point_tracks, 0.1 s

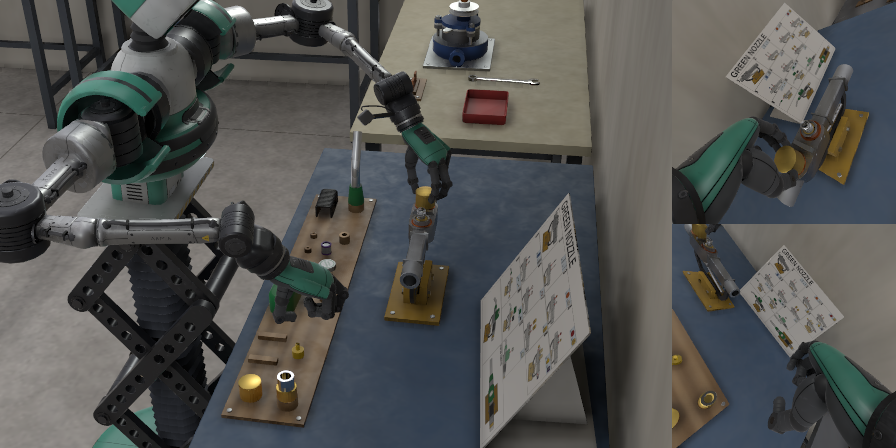R -40 152 1509, 3 85 52, 97 -15 18, 27, tips 16 17 107, 16 76 107, 6 44 74, -10 40 66, -21 39 60. L 183 -67 1965, 2 86 50, -70 -35 63, 33, tips 16 -25 124, 24 -73 125, 5 -73 124, -10 -40 63, -21 -39 56. Base. Camera 1969, -3 -85 -53
0: (306.5, 256.1, 1.446)
1: (295.3, 321.5, 1.504)
2: (324.4, 316.6, 1.513)
3: (0.016, 0.017, 0.107)
4: (0.016, 0.076, 0.107)
5: (0.006, 0.044, 0.074)
6: (-0.010, 0.040, 0.066)
7: (-0.021, 0.039, 0.060)
10: (425.1, 137.9, 1.904)
11: (414.0, 186.5, 1.982)
12: (433.5, 194.9, 1.948)
13: (0.016, -0.025, 0.124)
14: (0.024, -0.073, 0.125)
15: (0.005, -0.073, 0.124)
16: (-0.010, -0.040, 0.063)
17: (-0.021, -0.039, 0.056)
base: (0.000, 0.000, 0.000)

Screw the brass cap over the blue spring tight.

0: (306.2, 255.9, 1.446)
1: (295.0, 321.4, 1.504)
2: (324.2, 316.5, 1.513)
3: (0.016, 0.018, 0.107)
6: (-0.010, 0.041, 0.066)
10: (426.0, 137.1, 1.905)
11: (419.2, 186.3, 1.979)
12: (429.3, 193.8, 1.950)
13: (0.018, -0.052, 0.114)
14: (0.022, -0.055, 0.121)
15: (0.005, -0.061, 0.121)
16: (-0.010, -0.041, 0.060)
17: (-0.020, -0.040, 0.054)
